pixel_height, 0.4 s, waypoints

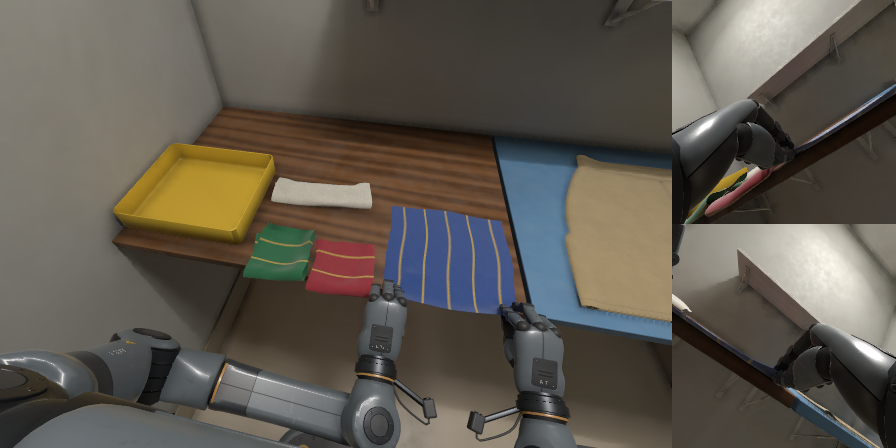R 314 529 223, 17 50 85, 9 -86 50, 0, tips 17 38 125, 24 52 125, 6 53 126, -13 40 62. L 107 528 268, 17 51 85, -8 86 -50, 0, tips 16 -38 125, 24 -51 125, 6 -47 125, -13 -40 62. Base. Head 11 50. Camera 547, 0 77 64, 100 0 0

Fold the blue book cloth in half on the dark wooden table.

R508312020t503525490i499487495m500487493r500501497 L391290021t503477491i499512495m500509495r500500497 B500500500
